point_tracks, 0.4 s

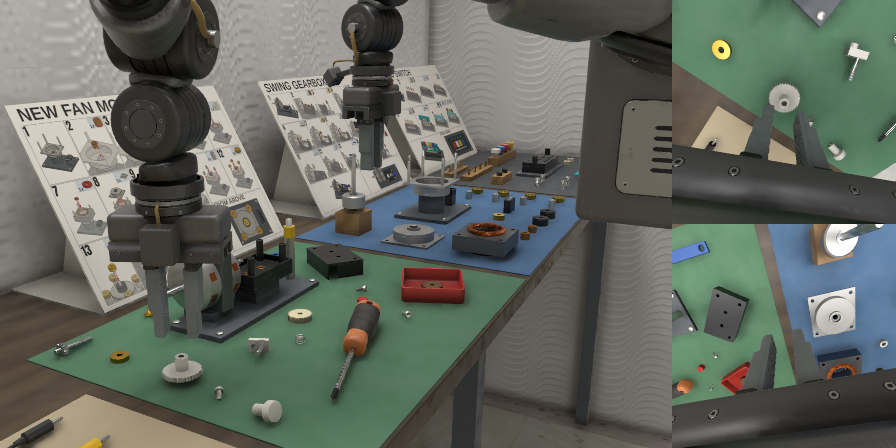R 57 -102 1104, 1 96 27, 50 -23 84, 19. L -162 102 695, 1 96 27, 100 1 -8, 23. Base. Camera 345, -1 -96 -26
0: (370.9, 85.1, 1.072)
1: (364.7, 162.2, 1.087)
2: (375.7, 158.4, 1.120)
10: (168.5, 209.1, 0.663)
11: (197.5, 323.3, 0.693)
12: (156.7, 322.3, 0.697)
base: (0.000, 0.000, 0.000)

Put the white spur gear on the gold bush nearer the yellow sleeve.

0: (370.8, 85.2, 1.072)
1: (364.6, 162.2, 1.088)
2: (375.6, 158.4, 1.121)
10: (170.8, 234.5, 0.673)
11: (199.3, 346.0, 0.703)
12: (159.1, 344.9, 0.706)
